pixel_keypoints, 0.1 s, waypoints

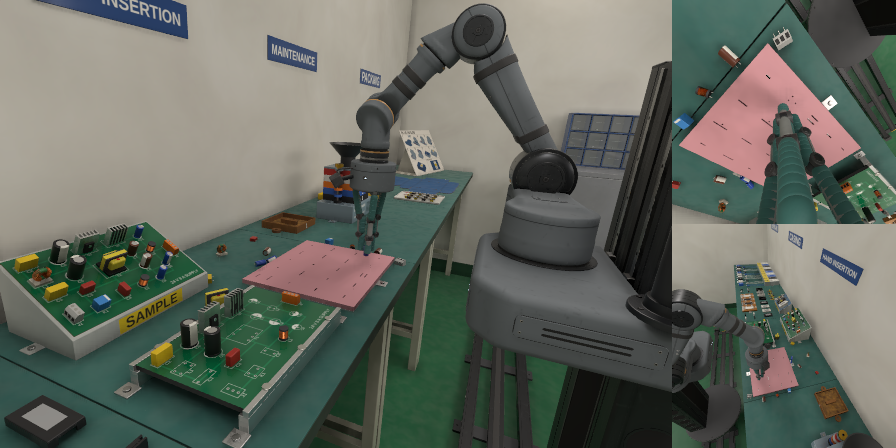R 72 52 891, -6 96 28, 91 17 -39, 12. Base. Camera 353, 5 -96 -28

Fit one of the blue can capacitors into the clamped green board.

R517460450508537451519540453
